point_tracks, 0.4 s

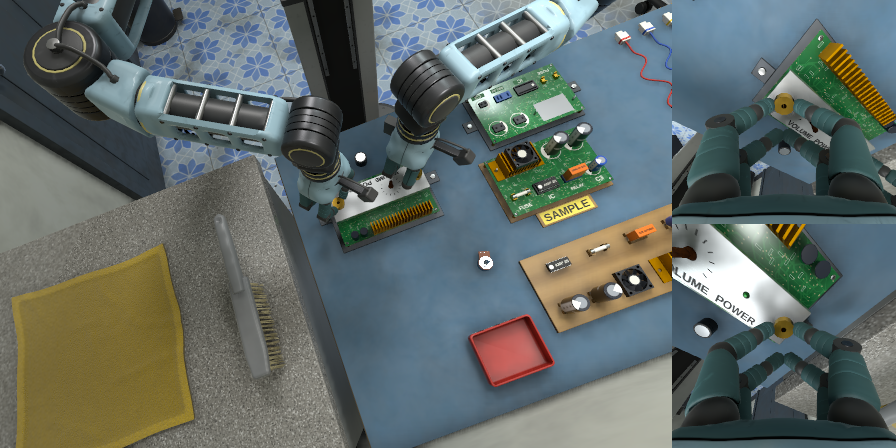R -12 -48 666, 7 28 96, -50 84 -21, 17, tips 19 -16 131, 19 16 131, -19 7 128, -19 -7 127. L 126 -101 663, 7 28 96, -50 84 -21, 17, tips 18 16 130, 19 -17 131, -19 -7 127, -19 6 127. Base. Camera 660, -14 -33 -93
0: (320.6, 167.6, 0.551)
1: (333.2, 187.9, 0.669)
2: (322.9, 204.8, 0.662)
3: (0.019, -0.016, 0.131)
4: (0.019, 0.016, 0.131)
5: (-0.019, 0.007, 0.128)
6: (-0.019, -0.007, 0.127)
10: (414.8, 131.4, 0.548)
11: (401.2, 174.8, 0.659)
12: (410.7, 158.0, 0.667)
13: (0.018, 0.016, 0.130)
14: (0.019, -0.017, 0.131)
15: (-0.019, -0.007, 0.127)
16: (-0.019, 0.006, 0.127)
base: (0.000, 0.000, 0.000)

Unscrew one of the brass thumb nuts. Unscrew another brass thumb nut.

0: (324.3, 164.4, 0.551)
1: (347.8, 187.4, 0.665)
2: (320.8, 195.6, 0.667)
3: (0.019, -0.023, 0.131)
4: (0.019, 0.023, 0.131)
5: (-0.019, 0.019, 0.130)
6: (-0.019, -0.019, 0.130)
10: (418.0, 128.8, 0.548)
11: (399.2, 165.6, 0.665)
12: (424.7, 157.7, 0.662)
13: (0.018, 0.022, 0.130)
14: (0.019, -0.022, 0.131)
15: (-0.019, -0.014, 0.128)
16: (-0.019, 0.013, 0.128)
